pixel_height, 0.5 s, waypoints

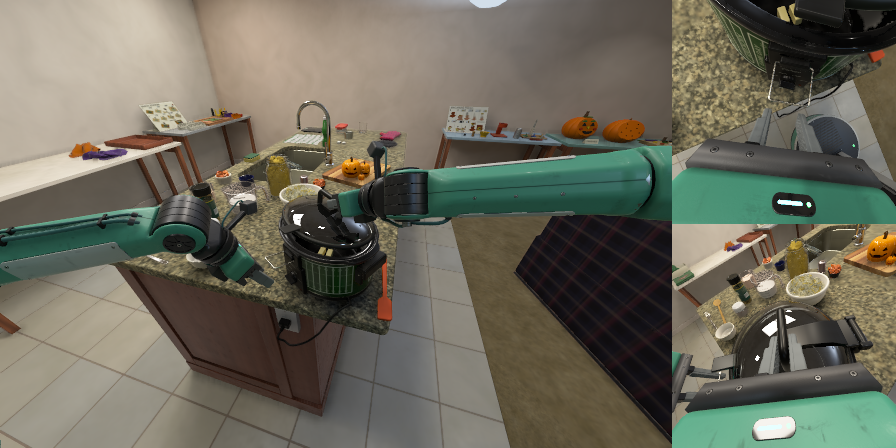R 0 260 475, -55 45 70, 81 9 58, 14. L -166 382 357, 35 89 31, 67 0 -74, 37. Base. Camera 490, 0 56 83, 100 0 0

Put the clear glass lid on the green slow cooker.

R333207219504498492487 L262275108 B500500500
